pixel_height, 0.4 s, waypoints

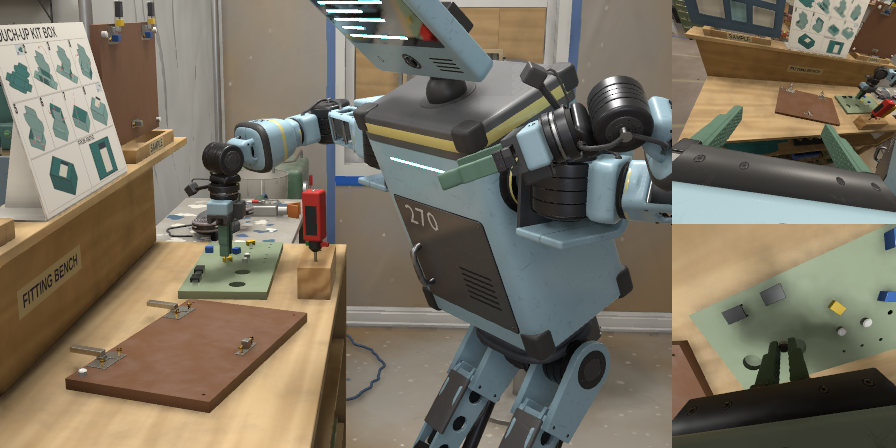R -247 526 1865, 0 100 0, 18 0 98, 13. L 159 203 1093, -87 39 30, 33 1 94, 110. Base. Camera 600, 0 24 97, 100 0 0

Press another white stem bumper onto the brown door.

R201269073500513499488 L458170397 B500500500
